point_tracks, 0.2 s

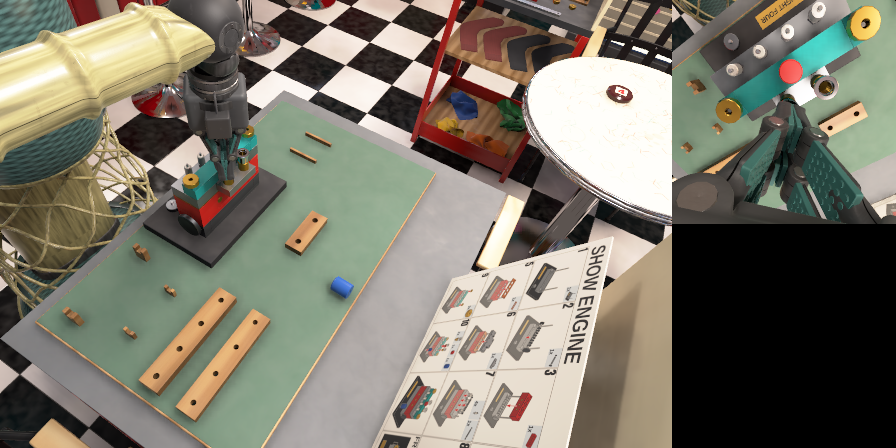R -175 -98 707, -10 59 80, 98 -9 19, 0. Base. Camera 724, 10 -59 -80
0: (215.8, 99.3, 0.610)
1: (217.7, 161.3, 0.705)
2: (230.7, 160.5, 0.709)
base: (0.000, 0.000, 0.000)

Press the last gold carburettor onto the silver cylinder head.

0: (215.7, 100.5, 0.612)
1: (217.8, 162.5, 0.706)
2: (230.8, 161.7, 0.710)
